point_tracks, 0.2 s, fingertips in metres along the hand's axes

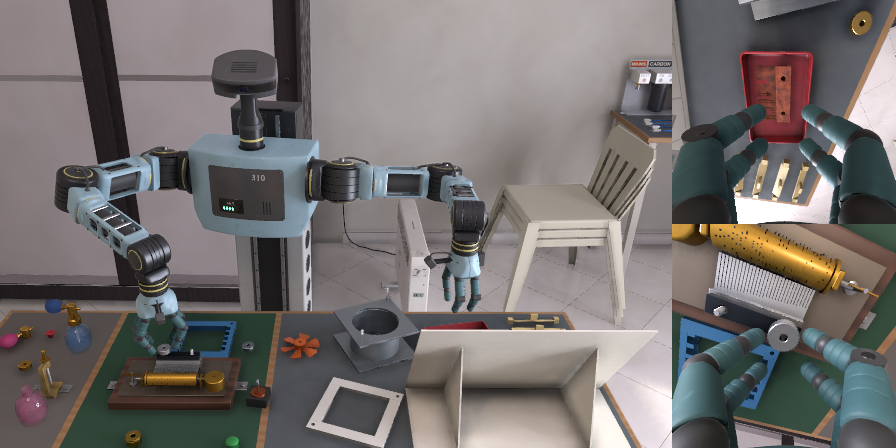R -381 258 1384, 0 90 44, -93 16 -32, 33, tips 19 -24 131, 19 24 131, -19 25 131, -19 -25 131. L 286 178 1464, 0 89 45, -19 -44 88, 31, tips 19 23 131, 19 -24 131, -19 -23 131, -19 23 131. Base. Camera 1733, 0 -89 -45
0: (154.4, 294.5, 1.331)
1: (173.6, 338.1, 1.393)
2: (149.1, 343.4, 1.376)
3 thumb: (0.019, -0.024, 0.131)
4 index: (0.019, 0.024, 0.131)
5 middle: (-0.019, 0.025, 0.131)
6 ring: (-0.019, -0.025, 0.131)
10: (462.8, 254.6, 1.410)
11: (454.2, 293.7, 1.487)
12: (462.0, 305.7, 1.442)
13 thumb: (0.019, 0.023, 0.131)
14 index: (0.019, -0.024, 0.131)
15 middle: (-0.019, -0.023, 0.131)
16 ring: (-0.019, 0.023, 0.131)
base: (0.000, 0.000, 0.000)

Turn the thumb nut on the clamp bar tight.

0: (149.0, 296.9, 1.324)
1: (165.4, 337.0, 1.397)
2: (147.2, 349.5, 1.358)
4 index: (0.019, 0.025, 0.131)
10: (462.8, 254.7, 1.410)
11: (454.2, 293.8, 1.486)
12: (462.0, 305.8, 1.442)
14 index: (0.019, -0.023, 0.131)
